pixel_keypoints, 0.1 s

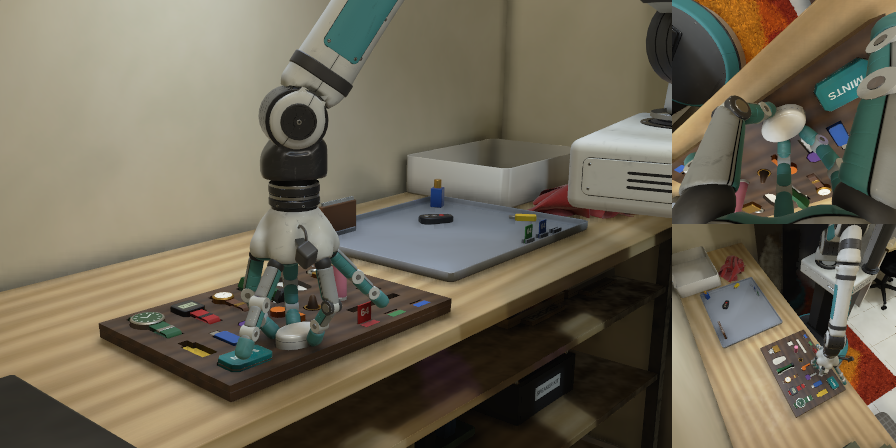R -48 124 992, 0 97 24, -72 -16 68, 41, tips 0 -29 147, 113 -37 129, 16 23 147, -16 23 148, -113 -37 129. Base. Camera 1179, -1 -97 -24

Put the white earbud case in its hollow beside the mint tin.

R458508500479661498442642501t500500499i500500500m500501500r499499500l500500500
